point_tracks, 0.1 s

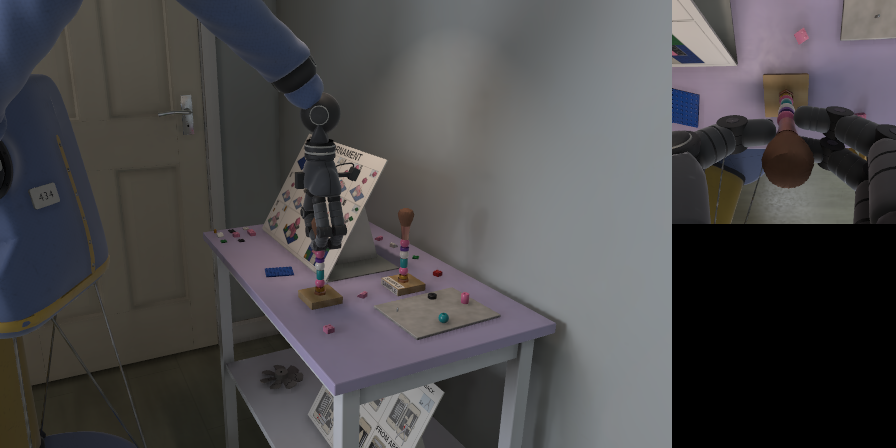R -33 43 1152, -1 95 30, 37 29 -88, 13, tips 0 -19 158, 15 18 160, -15 17 160. Base. Camera 508, 0 -95 -30
0: (318.9, 186.3, 1.116)
1: (315.8, 241.5, 1.167)
2: (321.6, 246.8, 1.137)
3: (0.000, -0.019, 0.158)
4: (0.015, 0.018, 0.160)
5: (-0.015, 0.017, 0.160)
base: (0.000, 0.000, 0.000)

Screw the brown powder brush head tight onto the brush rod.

0: (318.4, 186.5, 1.115)
1: (312.2, 242.5, 1.162)
2: (324.1, 246.4, 1.140)
4: (0.015, 0.017, 0.160)
